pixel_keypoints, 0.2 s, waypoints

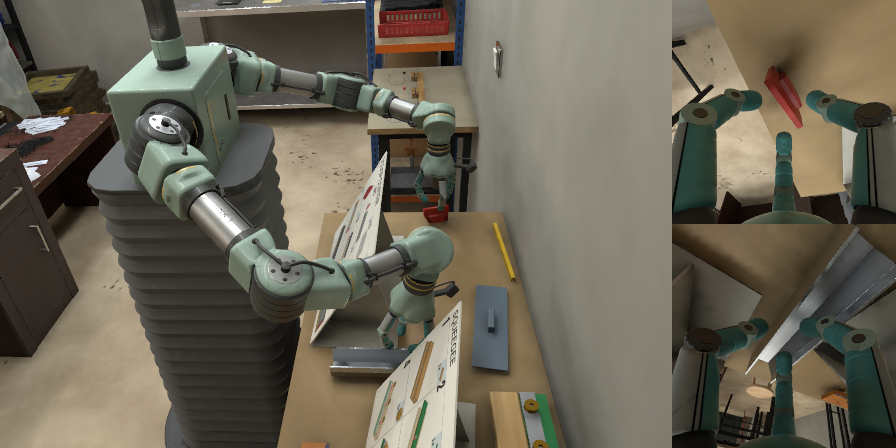R 133 235 1122, -14 80 58, -9 57 -82, 36, tips 0 -26 146, 22 13 147, -22 13 147. L 282 -68 1542, 8 82 56, 14 55 -82, 49, tips 0 33 147, 28 -16 146, -28 -16 146. Base. Camera 909, -7 -82 -56

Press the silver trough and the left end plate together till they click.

R577607500564654502564688498t500500500i499500500m501500500 L600407501604474499596453503t500500500i500500500m500500500 B500500500
